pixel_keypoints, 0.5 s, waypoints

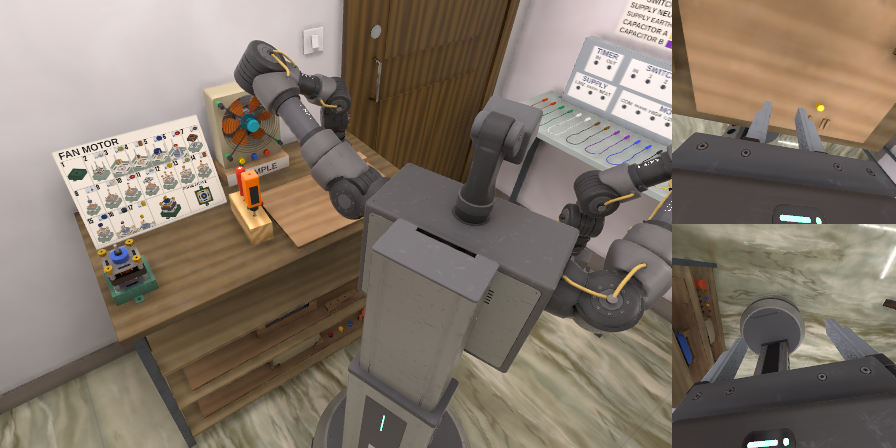R 560 145 1118, -2 74 68, 81 41 -42, 110. L -12 -151 1367, -3 74 67, 82 -36 43, 34. Base. Camera 1762, 2 -74 -67

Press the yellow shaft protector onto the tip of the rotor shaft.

R728533500685564500735598500 L523401552527441549514448550 B500500500
